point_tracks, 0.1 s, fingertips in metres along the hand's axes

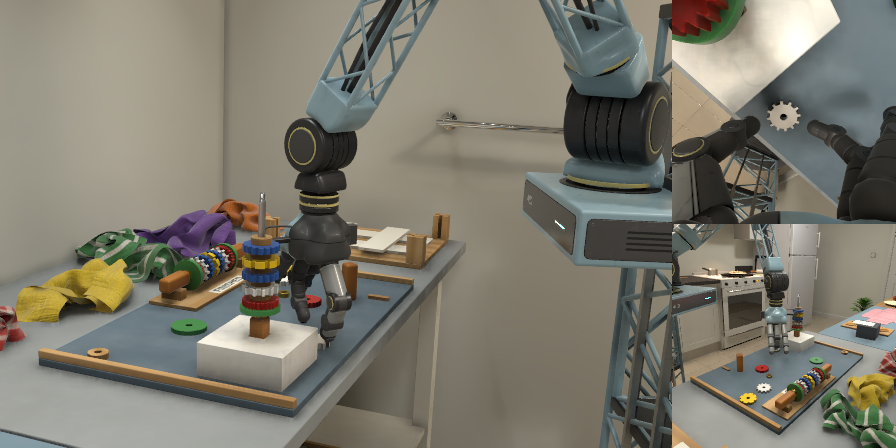R -32 152 1223, -4 97 22, -46 -21 86, 62, tips 0 -44 168, 30 125 157, 0 41 170, -30 124 157. Camera 1243, 4 -98 -22
0: (316.7, 246.1, 1.196)
1: (326.2, 329.3, 1.188)
2: (303.1, 312.6, 1.258)
3 thumb: (0.000, -0.044, 0.168)
4 index: (0.030, 0.125, 0.157)
5 middle: (0.000, 0.041, 0.170)
6 ring: (-0.030, 0.124, 0.157)

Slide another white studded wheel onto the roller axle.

0: (316.9, 249.7, 1.197)
1: (325.8, 333.1, 1.188)
2: (302.8, 315.9, 1.259)
3 thumb: (0.000, -0.044, 0.169)
4 index: (0.030, 0.124, 0.157)
5 middle: (0.000, 0.041, 0.171)
